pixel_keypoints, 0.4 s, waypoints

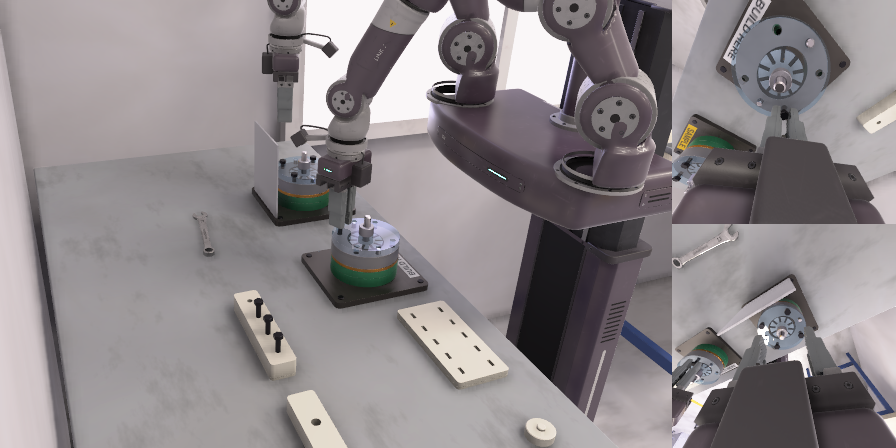R -104 -230 1414, -6 88 47, -8 -48 87, 56. L 8 -11 1231, -6 88 47, -59 35 -73, 12. Base. Camera 1527, 6 -88 -47

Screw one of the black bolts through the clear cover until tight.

R449242500448339500448321500 L508395501499491506508487497 B500500500
